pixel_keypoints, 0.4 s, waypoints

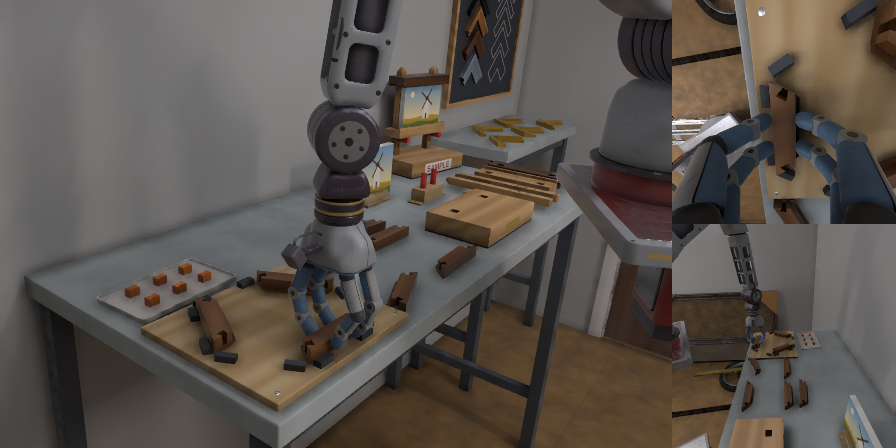R -3 133 778, -4 94 34, -79 -24 57, 25, tips 18 -20 146, 18 21 146, -18 21 146, -18 -20 146. Base. Camera 1252, 5 -94 -35

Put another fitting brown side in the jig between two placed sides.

R501514496513653494481634499t500495500i500504500m500504500r500495500 B500500500
